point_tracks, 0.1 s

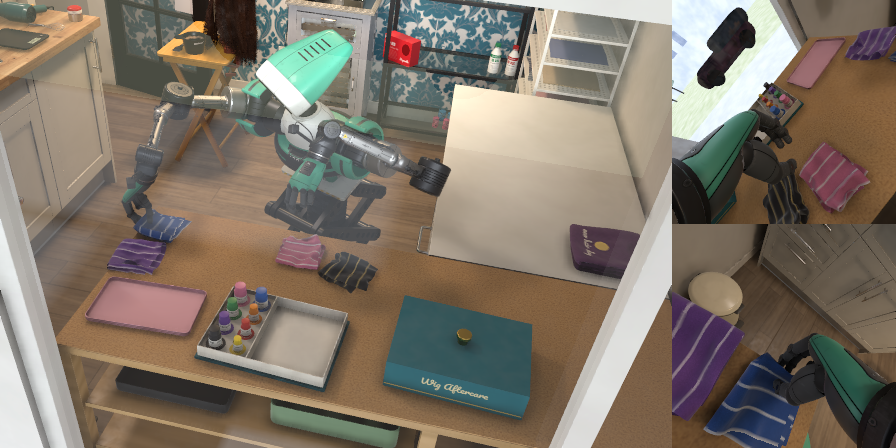R -564 -12 1932, 28 82 51, -93 11 34, 11, tips 15 33 124, 24 60 125, 6 60 124, -10 40 66, -21 39 59. L -100 -48 1755, -7 80 60, 54 -48 69, 24, tips 15 -27 124, 24 -66 125, 6 -66 125, -10 -40 66, -22 -39 59. Base. Camera 1993, 7 -80 -59
0: (126.7, 184.7, 1.872)
1: (148.9, 218.5, 1.927)
2: (140.0, 219.6, 1.938)
3: (0.015, 0.033, 0.124)
4: (0.024, 0.060, 0.125)
5: (0.006, 0.060, 0.124)
6: (-0.010, 0.040, 0.066)
7: (-0.021, 0.039, 0.059)
10: (299.5, 167.4, 1.683)
11: (302.7, 201.6, 1.770)
12: (293.2, 209.1, 1.740)
13: (0.015, -0.027, 0.124)
14: (0.024, -0.066, 0.125)
15: (0.006, -0.066, 0.125)
16: (-0.010, -0.040, 0.066)
17: (-0.022, -0.039, 0.059)
base: (0.000, 0.000, 0.000)

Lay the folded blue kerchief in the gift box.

0: (128.1, 185.0, 1.872)
1: (148.6, 219.2, 1.929)
2: (139.5, 219.9, 1.939)
3: (0.015, 0.034, 0.123)
5: (0.006, 0.060, 0.125)
10: (299.4, 167.5, 1.683)
11: (302.7, 201.5, 1.770)
12: (293.1, 209.1, 1.739)
14: (0.024, -0.066, 0.126)
15: (0.006, -0.067, 0.125)
16: (-0.010, -0.040, 0.067)
17: (-0.021, -0.039, 0.059)
